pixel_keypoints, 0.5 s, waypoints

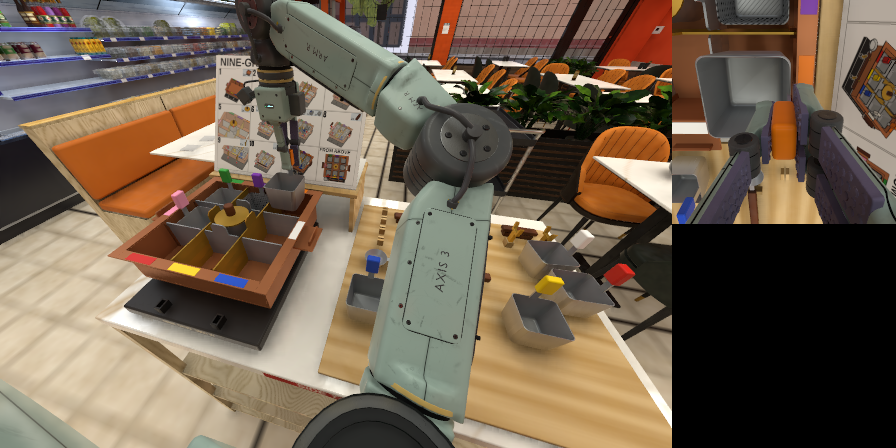R -108 -146 509, 0 76 65, 25 -63 73, 13. Base. Camera 1344, 0 -76 -65

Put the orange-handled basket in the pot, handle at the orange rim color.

R448364591454442588457436567 B500500500
